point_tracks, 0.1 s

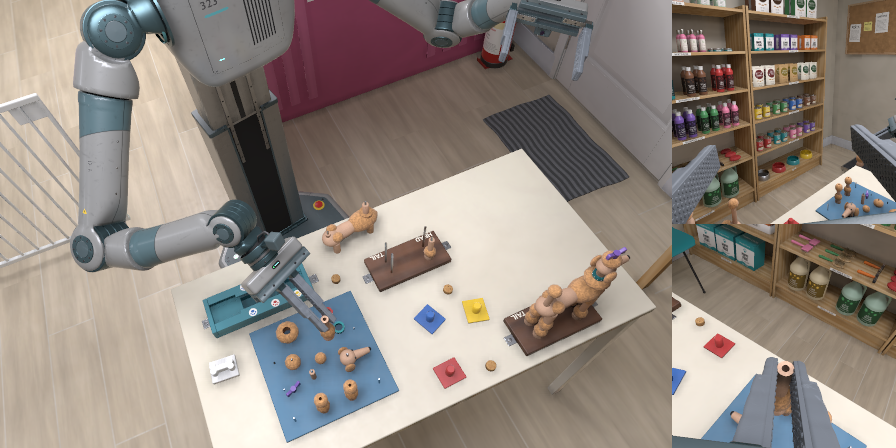R -22 188 989, 65 73 21, -64 67 -37, 13. L 388 -306 970, -32 85 -43, -95 -29 12, 128. Base. Camera 2018, -8 -54 -84
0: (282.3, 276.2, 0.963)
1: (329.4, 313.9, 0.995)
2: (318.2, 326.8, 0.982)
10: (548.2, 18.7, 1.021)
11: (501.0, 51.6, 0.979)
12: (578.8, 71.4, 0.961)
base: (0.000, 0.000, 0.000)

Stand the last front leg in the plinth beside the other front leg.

0: (300.5, 251.2, 0.975)
1: (344.5, 291.4, 1.004)
2: (338.1, 298.8, 0.997)
10: (548.4, 18.6, 1.021)
11: (501.2, 51.5, 0.979)
12: (579.0, 71.2, 0.961)
